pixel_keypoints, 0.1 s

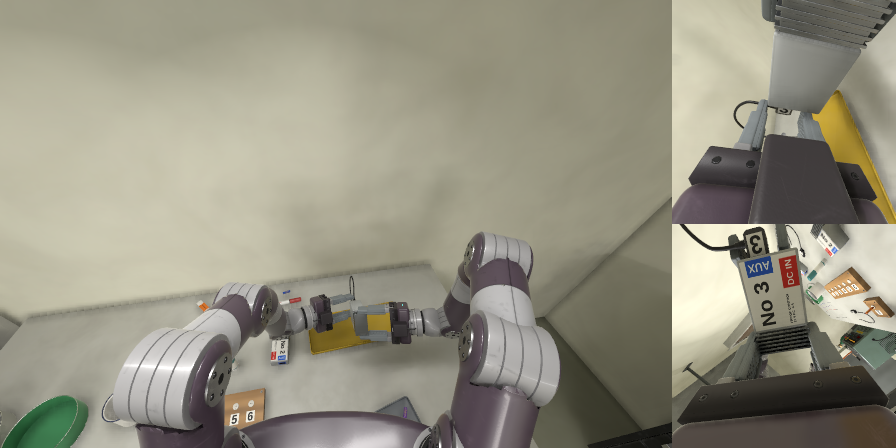R 75 271 674, -98 8 19, 10 99 7, 60. L 44 257 779, 91 -12 40, 10 99 8, 43. Base. Camera 916, 0 -76 -65

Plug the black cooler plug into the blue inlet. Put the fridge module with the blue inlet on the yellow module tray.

R571645499525626501527663500 L477634500514633500512605500 B500500500
